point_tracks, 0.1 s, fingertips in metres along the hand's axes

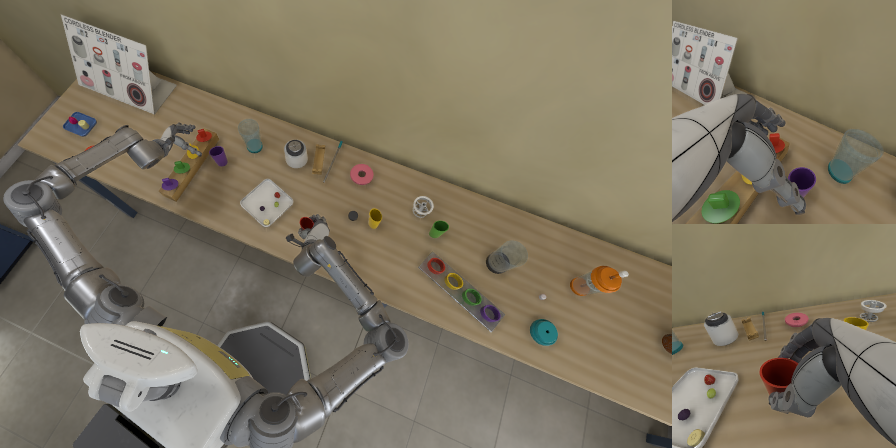R -107 4 1306, -45 -17 88, 74 -63 26, 41, tips 14 22 134, 25 78 135, 6 79 136, -11 73 131. L -543 -323 1356, 58 3 81, 40 86 -32, 103, tips 9 9 134, 25 -111 135, 6 -111 135, -11 -111 131. Base. Camera 1365, 2 -36 -93
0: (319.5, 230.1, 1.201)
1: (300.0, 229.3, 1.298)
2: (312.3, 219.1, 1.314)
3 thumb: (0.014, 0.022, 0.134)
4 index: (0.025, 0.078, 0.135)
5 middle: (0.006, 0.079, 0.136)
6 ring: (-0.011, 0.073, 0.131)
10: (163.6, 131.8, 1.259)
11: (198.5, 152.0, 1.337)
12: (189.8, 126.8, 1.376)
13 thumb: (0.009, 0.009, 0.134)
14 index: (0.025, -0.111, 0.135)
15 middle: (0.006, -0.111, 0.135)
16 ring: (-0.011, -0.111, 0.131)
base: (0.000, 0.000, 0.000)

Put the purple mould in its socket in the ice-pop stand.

0: (319.5, 230.1, 1.201)
1: (301.5, 228.0, 1.300)
2: (310.8, 220.3, 1.312)
3 thumb: (0.014, 0.028, 0.133)
4 index: (0.025, 0.075, 0.135)
5 middle: (0.006, 0.077, 0.135)
6 ring: (-0.011, 0.074, 0.131)
10: (167.1, 136.3, 1.285)
11: (200.5, 153.9, 1.366)
12: (193.2, 132.8, 1.399)
13 thumb: (0.011, -0.002, 0.134)
14 index: (0.025, -0.100, 0.135)
15 middle: (0.006, -0.100, 0.135)
16 ring: (-0.011, -0.101, 0.131)
